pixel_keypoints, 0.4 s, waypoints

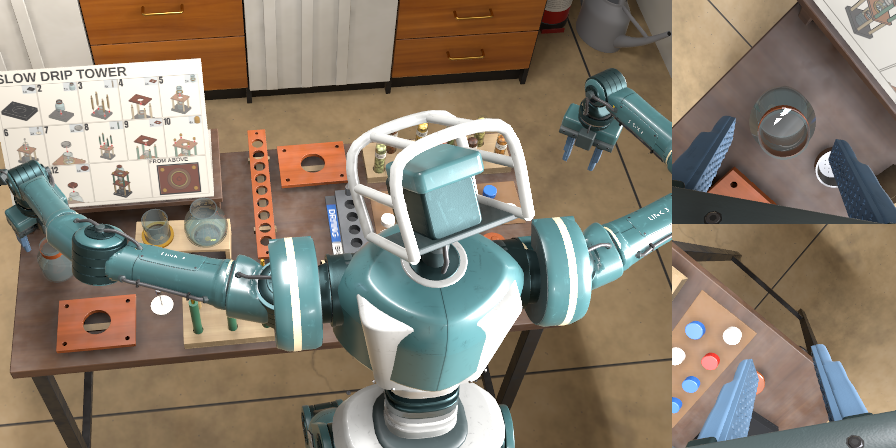R 505 -135 1952, -3 59 81, 88 40 -26, 44. L -592 20 1917, -12 49 86, 75 -52 40, 76. Base. Camera 1708, 3 -59 -81

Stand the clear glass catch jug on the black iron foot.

R754343500726393500755410500 L206482510234506510194543510 B500500500
